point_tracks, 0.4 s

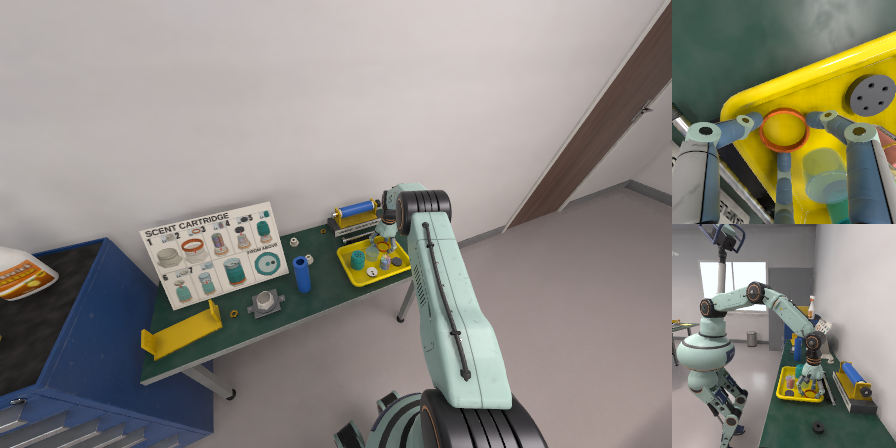R 214 95 1012, 0 73 68, -49 59 -64, 56, tips 0 -36 146, 31 18 146, -31 18 147. Base. Camera 776, 0 -73 -68
0: (386.3, 224.7, 0.930)
1: (385.2, 238.7, 1.036)
2: (379.2, 249.8, 0.987)
3: (0.000, -0.036, 0.146)
4: (0.031, 0.018, 0.146)
5: (-0.031, 0.018, 0.147)
base: (0.000, 0.000, 0.000)

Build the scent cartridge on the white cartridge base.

0: (386.8, 222.8, 0.923)
1: (384.9, 238.4, 1.023)
2: (380.4, 246.8, 0.986)
3: (0.000, -0.023, 0.142)
4: (0.015, 0.008, 0.140)
5: (-0.014, 0.008, 0.141)
